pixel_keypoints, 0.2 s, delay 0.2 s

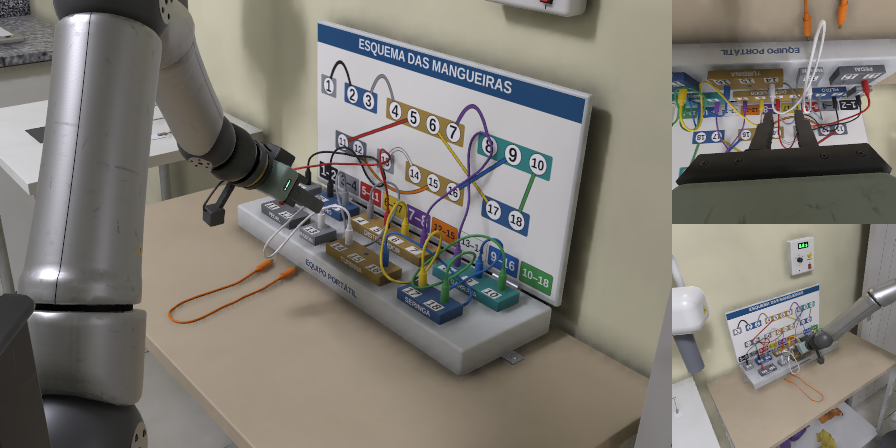R -44 -35 1198, 57 35 74, -67 -32 67, 28. Base. Camera 639, 1 -90 -43

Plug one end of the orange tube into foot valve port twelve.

R378410514432465523409454518 B500500500
